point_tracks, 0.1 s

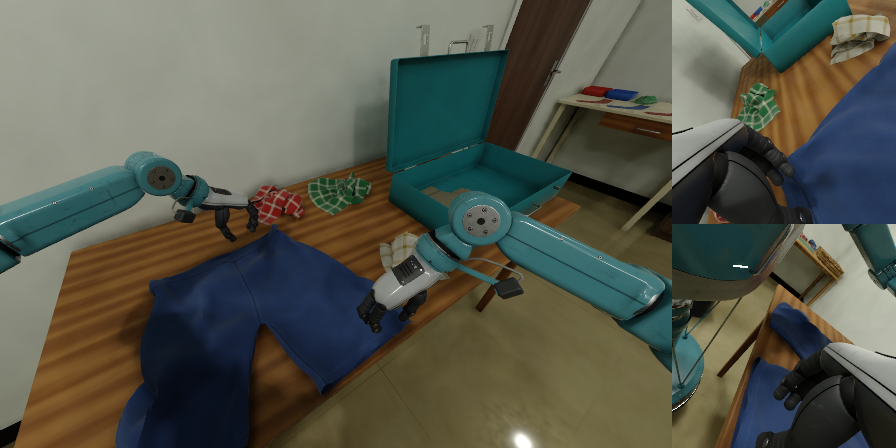R 95 167 416, 0 77 64, -96 18 -21, 36, tips 15 21 124, 21 73 125, 4 72 125. L -233 18 588, 0 77 64, -68 47 -56, 35, tips 15 -22 124, 21 -72 126, 4 -73 125. Base. Head 9 40. Camera 511, 0 -76 -64
0: (401.5, 275.6, 0.339)
1: (403.7, 314.4, 0.422)
2: (374.5, 322.8, 0.410)
3: (0.015, 0.021, 0.124)
4: (0.021, 0.073, 0.125)
5: (0.004, 0.072, 0.125)
10: (226.4, 188.8, 0.511)
11: (230.5, 236.1, 0.572)
12: (250.6, 225.1, 0.603)
13: (0.015, -0.022, 0.124)
14: (0.021, -0.072, 0.126)
15: (0.004, -0.073, 0.125)
base: (0.000, 0.000, 0.000)
head: (0.151, 0.701)

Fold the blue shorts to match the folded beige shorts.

0: (390.8, 276.8, 0.383)
1: (394.4, 311.0, 0.466)
2: (368.4, 319.9, 0.452)
10: (243.3, 195.7, 0.555)
11: (245.3, 238.8, 0.617)
12: (263.4, 228.4, 0.648)
13: (0.015, -0.021, 0.125)
15: (0.004, -0.072, 0.126)
